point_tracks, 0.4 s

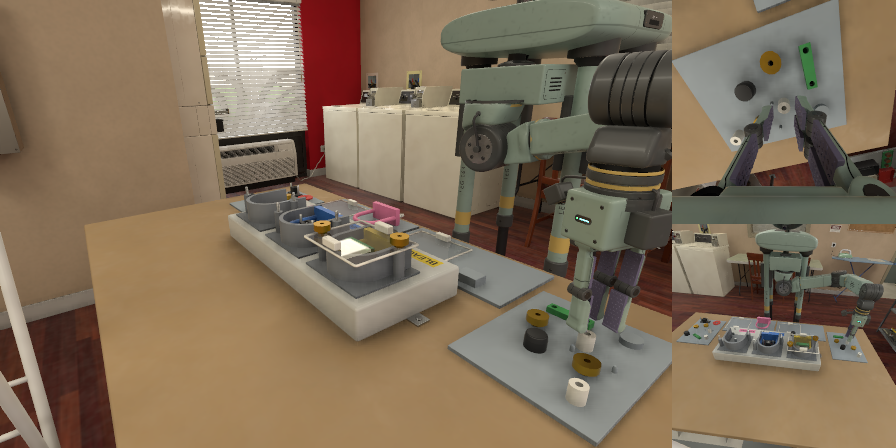R 300 103 444, 4 94 34, 95 -13 27, 27. Base. Camera 309, -3 -94 -34
0: (613.1, 213.9, 0.403)
1: (575.4, 315.3, 0.437)
2: (606.7, 307.4, 0.450)
base: (0.000, 0.000, 0.000)

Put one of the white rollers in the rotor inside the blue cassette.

0: (609.4, 231.6, 0.410)
1: (572.6, 330.1, 0.444)
2: (603.5, 321.9, 0.456)
